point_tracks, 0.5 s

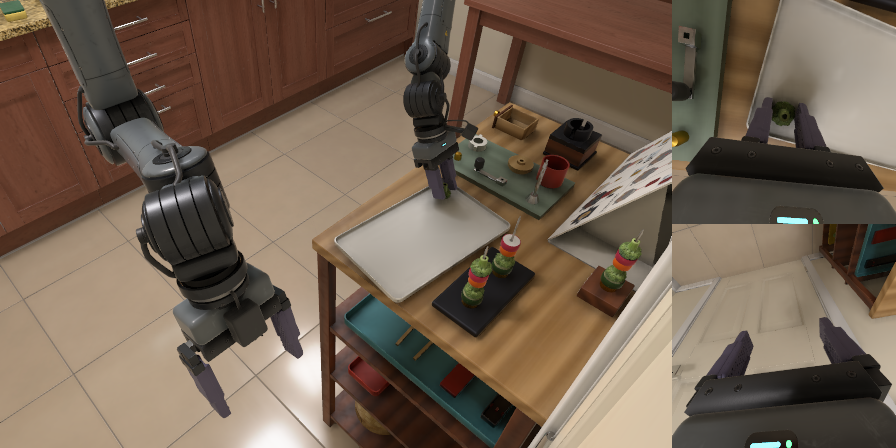R -91 171 575, 23 84 49, 72 -49 49, 94. L 242 -78 1119, 30 85 43, -71 50 -50, 33. Base. Camera 760, 0 -71 -71
0: (219.7, 291.0, 0.516)
1: (213.8, 404.7, 0.547)
2: (293.4, 341.7, 0.603)
10: (432.0, 138.0, 1.068)
11: (436.2, 193.4, 1.106)
12: (450.6, 182.4, 1.132)
base: (0.000, 0.000, 0.000)

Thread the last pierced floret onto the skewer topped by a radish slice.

0: (219.9, 290.9, 0.516)
1: (214.0, 404.5, 0.548)
2: (293.6, 341.6, 0.604)
10: (449.9, 119.6, 0.976)
11: (454.5, 180.3, 1.015)
12: (468.3, 169.6, 1.039)
